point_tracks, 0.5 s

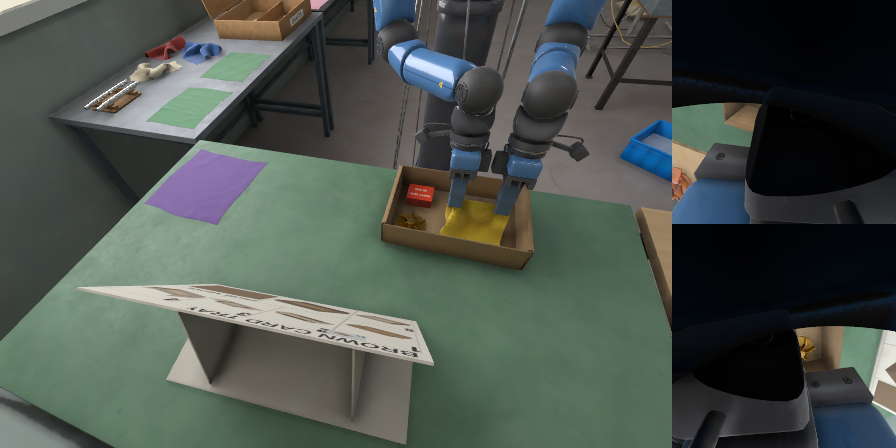R 258 -52 673, 5 80 59, -32 57 -75, 3. L 346 -35 650, -2 79 61, 32 -57 75, 4. Base. Camera 578, -9 -64 -76
0: (466.0, 145.9, 0.602)
1: (455.0, 196.2, 0.682)
2: (454.6, 201.7, 0.665)
10: (523.8, 152.7, 0.577)
11: (501.1, 203.3, 0.659)
12: (502.0, 209.4, 0.641)
base: (0.000, 0.000, 0.000)

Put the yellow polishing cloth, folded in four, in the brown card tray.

0: (461.7, 153.9, 0.661)
1: (452.1, 198.8, 0.742)
2: (451.7, 203.4, 0.727)
10: (514.8, 160.6, 0.634)
11: (495.0, 205.6, 0.718)
12: (495.5, 210.8, 0.702)
